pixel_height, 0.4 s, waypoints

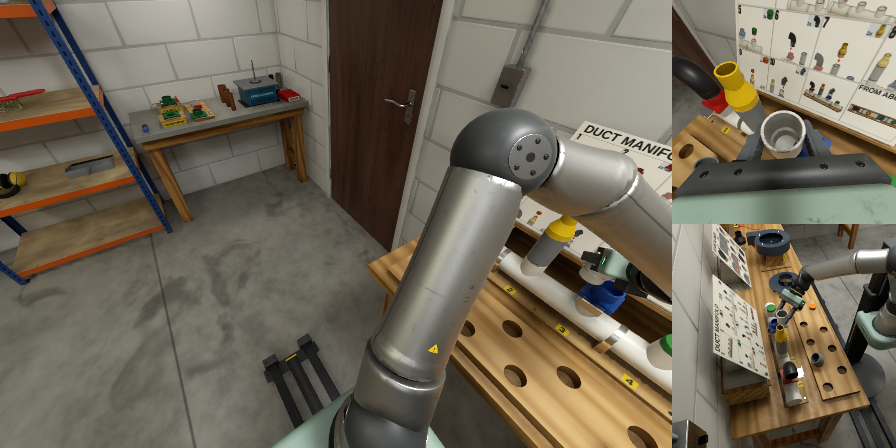R 570 448 366, 32 62 72, 91 0 -40, 51. Base. Camera 646, 0 68 73, 100 0 0

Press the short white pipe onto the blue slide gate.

R628268191500505499490 B500500500
